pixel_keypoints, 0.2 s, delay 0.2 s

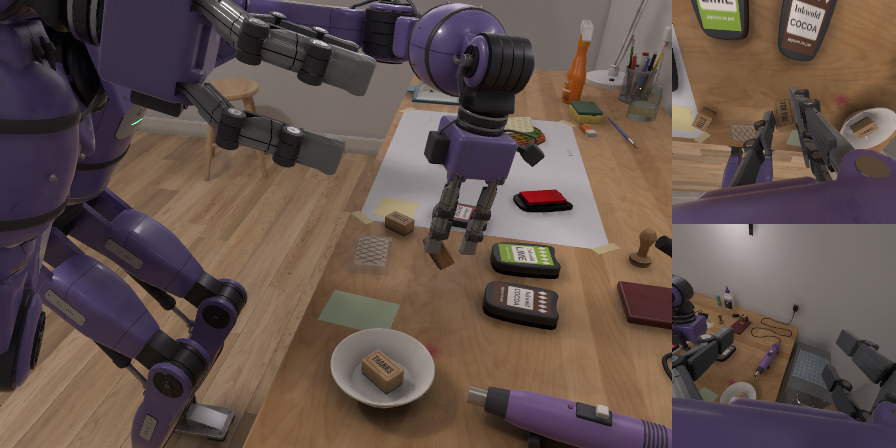R 14 -100 390, 95 29 14, -3 53 -85, 128. L 164 14 796, -14 85 50, 13 52 -85, 29. Camera 533, 0 -85 -52

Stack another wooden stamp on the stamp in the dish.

R354207500 L599418455597539475596527447
